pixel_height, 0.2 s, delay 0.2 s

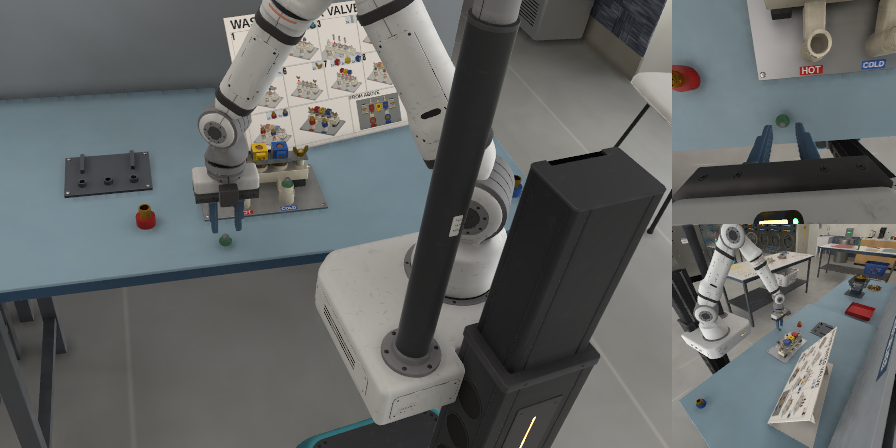R -130 844 963, -1 100 0, 96 1 26, 32. Base. Camera 893, 6 65 76, 100 -9 0

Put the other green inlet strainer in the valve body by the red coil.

R224230031 B500500500
